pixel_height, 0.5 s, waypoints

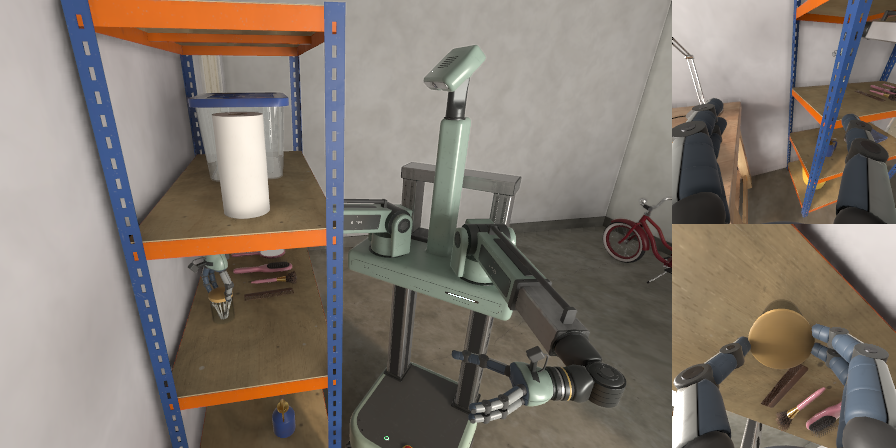R -368 631 971, -1 100 1, -77 -2 63, 66, tips 0 -45 145, 12 37 147, -12 38 146. L 257 551 532, -99 7 10, 10 4 99, 126, tips 0 75 145, 12 -74 147, -12 -74 147. Camera 733, 0 38 92, 100 0 0

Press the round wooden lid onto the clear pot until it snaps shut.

R219293092500500500485t500527496i500478496m500480497 L467380182
